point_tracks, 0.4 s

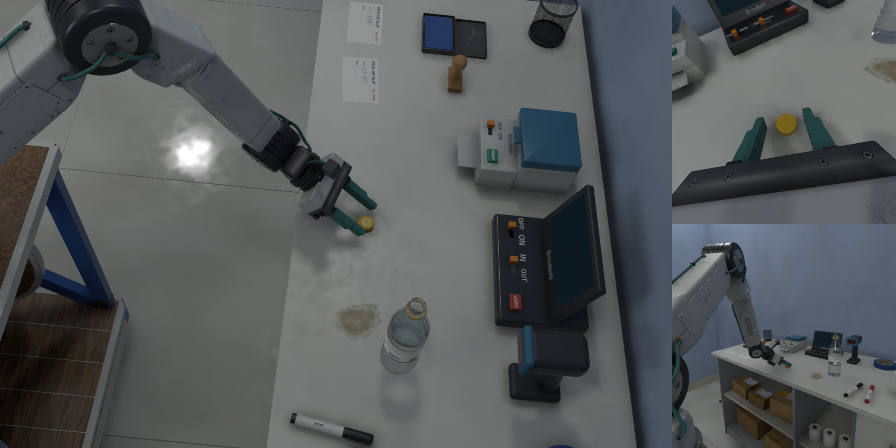R 51 -13 1392, 73 57 36, -37 78 -50, 51. Camera 1205, 6 -52 -85
0: (314.2, 177.2, 1.348)
1: (369.2, 201.1, 1.409)
2: (355.7, 231.1, 1.374)

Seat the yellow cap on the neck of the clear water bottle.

0: (315.7, 181.0, 1.355)
1: (370.3, 204.6, 1.416)
2: (357.0, 234.5, 1.381)
